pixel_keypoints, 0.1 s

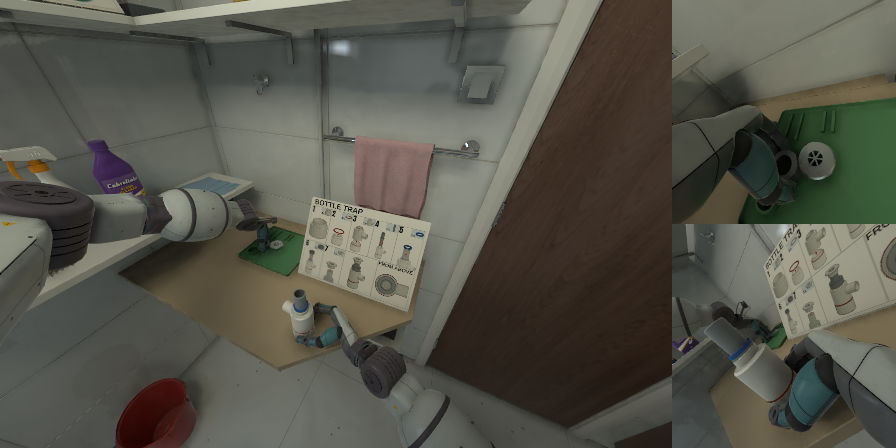R -92 305 670, -95 19 26, 11 -57 82, 58, tips 22 19 153, 31 96 155, 7 98 155. L -319 84 991, 1 82 57, 21 56 -80, 48, tips 21 -19 154, 33 -88 155, 9 -88 155. Base. Camera 658, 0 -82 -57

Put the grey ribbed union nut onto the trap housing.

R507646502466665511471636493t500536491i499477495m500487497 L422494501427533508428522496t501491499i500502500m500503499 B500500500
